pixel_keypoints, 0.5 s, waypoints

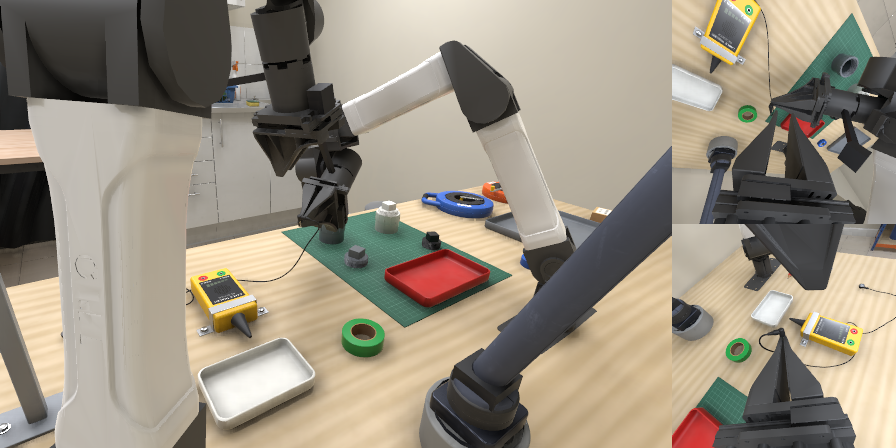R -50 -7 555, -36 75 -56, -93 -24 28, 2. L -77 -83 522, 13 80 58, 46 -57 68, 18. Camera 352, 5 -92 -39

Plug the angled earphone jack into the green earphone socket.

R493410533463467513454465515 L426298515454413515439433510
